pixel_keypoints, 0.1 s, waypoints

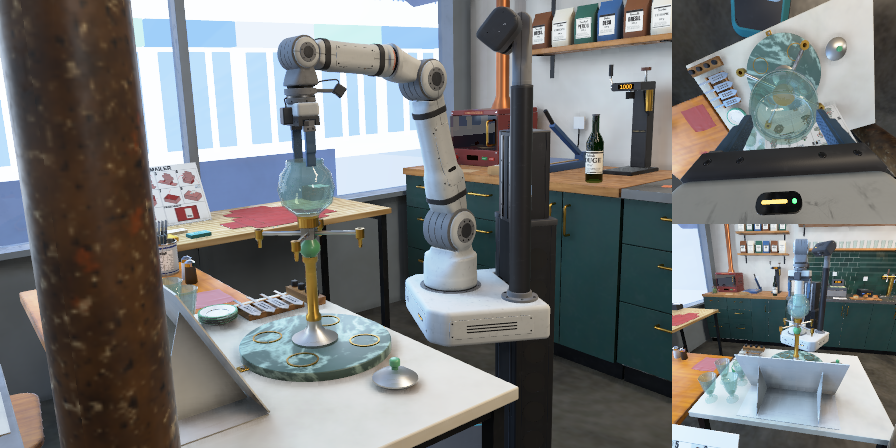R -69 -142 1313, 5 98 20, 32 17 -93, 92. Base. Camera 557, -5 -98 -20

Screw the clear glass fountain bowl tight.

R464319500462401494474405506 B500500500
